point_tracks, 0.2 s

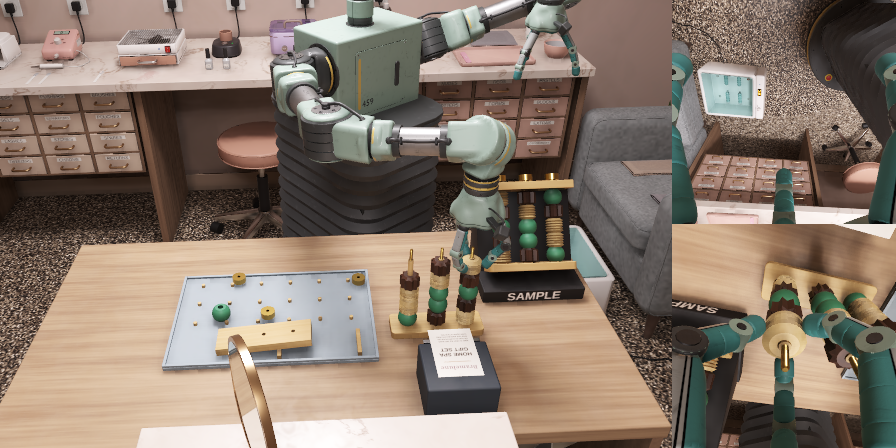R 250 65 1169, 2 84 54, -96 -13 23, 34, tips 0 -25 146, 23 12 146, -21 12 146. L 486 -376 1517, 2 84 54, -78 35 -52, 142, tips 0 82 147, 71 -41 147, -71 -41 147. Base. Camera 859, -2 -84 -54
0: (477.6, 202.5, 1.104)
1: (486.0, 260.6, 1.162)
2: (456.0, 256.3, 1.175)
3: (0.000, -0.025, 0.146)
4: (0.023, 0.012, 0.146)
5: (-0.021, 0.012, 0.146)
10: (547.0, 14.4, 1.451)
11: (517.2, 73.3, 1.475)
12: (559.0, 58.2, 1.559)
13: (0.000, 0.082, 0.147)
14: (0.071, -0.041, 0.147)
15: (-0.071, -0.041, 0.147)
base: (0.000, 0.000, 0.000)

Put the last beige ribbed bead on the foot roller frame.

0: (479.0, 192.2, 1.092)
1: (490.0, 251.7, 1.150)
2: (454.5, 246.8, 1.165)
3: (0.000, -0.030, 0.146)
4: (0.026, 0.015, 0.146)
5: (-0.026, 0.015, 0.146)
10: (547.0, 14.4, 1.451)
11: (517.2, 73.4, 1.475)
12: (559.1, 58.2, 1.559)
